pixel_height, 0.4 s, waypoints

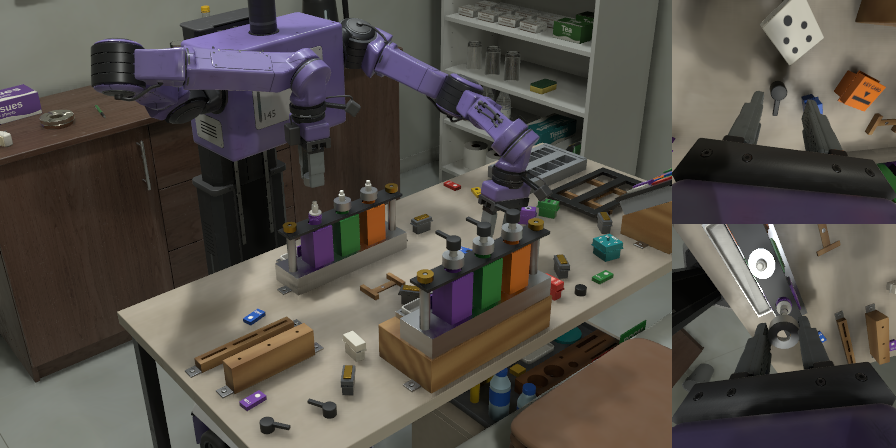R -78 694 1501, 0 100 0, 39 0 -92, 35. L 295 864 1526, -15 98 -9, -85 -18 -50, 48. Base. Camera 926, -2 47 88, 100 5 0

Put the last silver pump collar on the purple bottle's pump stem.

R313199179500500500490 L495236062 B500500500
